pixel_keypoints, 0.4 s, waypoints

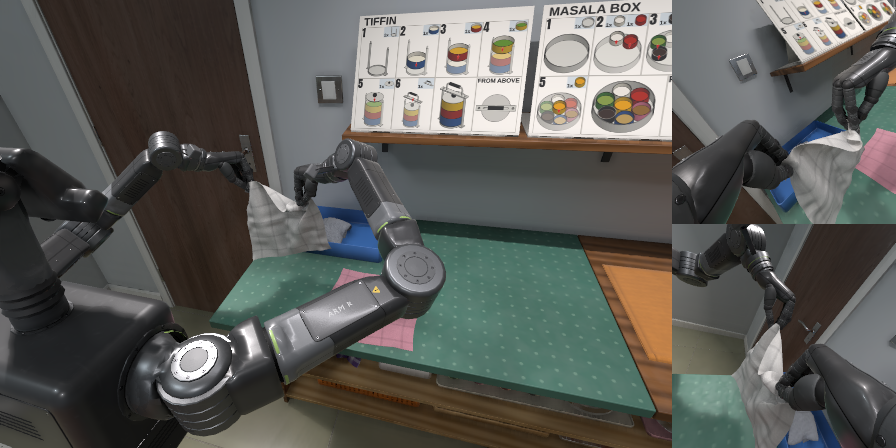R -90 -56 906, -27 74 62, -65 -62 44, 0, tips 10 46 123, 17 51 125, 3 55 129, -12 47 122, -27 49 109. L -233 -103 957, 49 72 49, -59 69 -42, 0, tips 13 -39 125, 19 -51 126, 4 -47 125, -12 -47 122, -27 -49 109. Base. Camera 1509, -7 -83 -55

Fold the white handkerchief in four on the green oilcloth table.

R473435549464494539460487540t507520491i503486494m502486493r500500500l500500500 L381351428407411452412403451t505474489i501516493m501507496r500500500l500500500 B500500500
